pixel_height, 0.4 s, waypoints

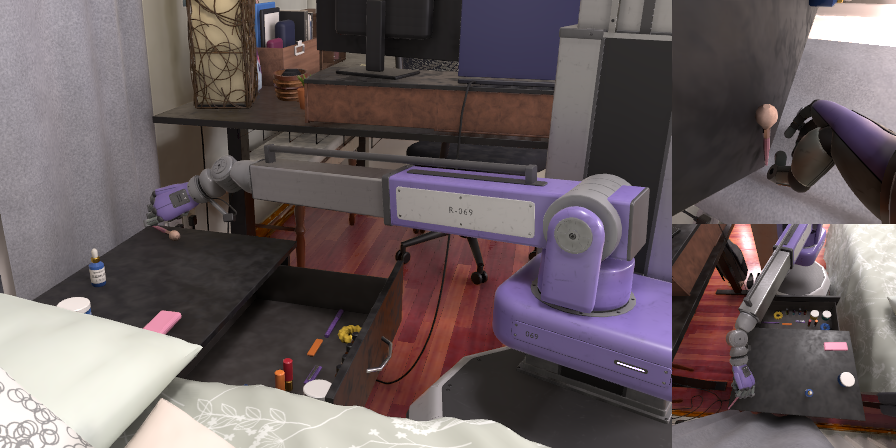R -421 570 1519, -50 58 65, -77 5 -63, 8, tips 18 28 104, 18 67 105, 7 36 87, -9 32 78, -18 32 70. Camera 754, 0 36 93, 100 0 0

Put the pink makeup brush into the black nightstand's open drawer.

R162232151501500500501t500500500i500500500m500500500r500500500l501501500
